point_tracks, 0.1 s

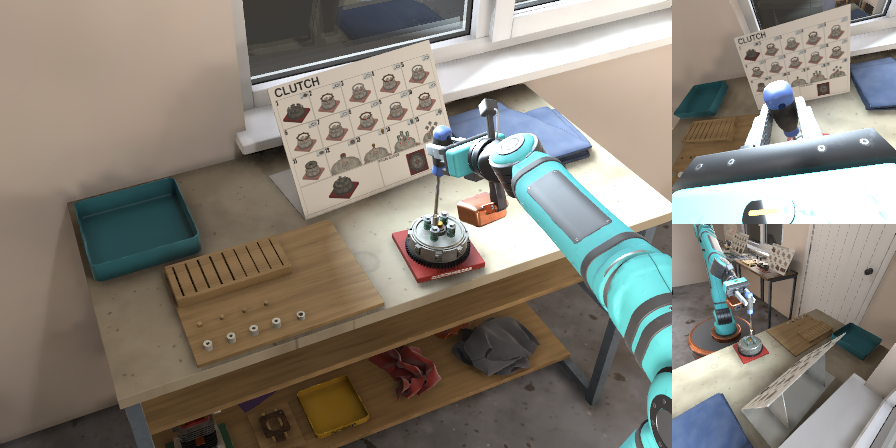R 196 -144 1412, -45 -23 86, 87 -34 37, 33. Camera 1103, -2 -76 -65
0: (481.0, 155.1, 1.309)
1: (429.3, 149.8, 1.403)
2: (452.4, 141.2, 1.422)

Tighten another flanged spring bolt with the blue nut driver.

0: (481.2, 155.4, 1.308)
1: (436.7, 147.3, 1.408)
2: (445.5, 144.1, 1.415)
